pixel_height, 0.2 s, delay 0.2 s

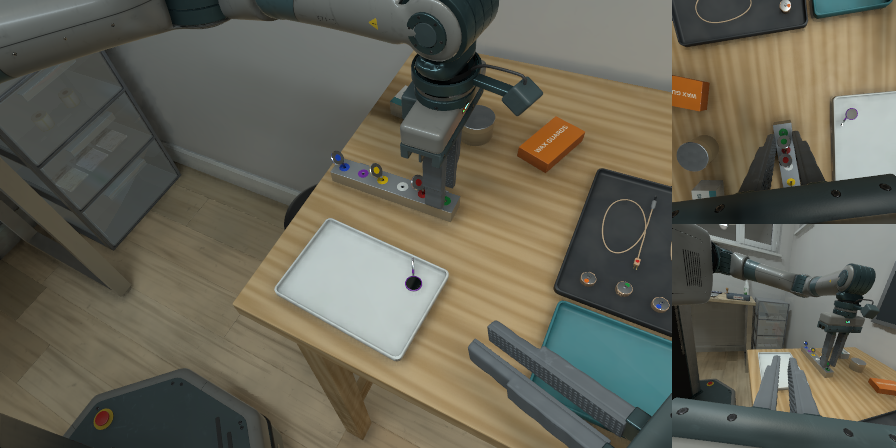R 72 422 158, -63 21 75, 76 0 64, 14. L 61 526 420, -1 100 1, -50 0 -86, 28. Camera 572, -12 81 58, 99 15 0

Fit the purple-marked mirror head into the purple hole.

R492346150 L439175079500488500500
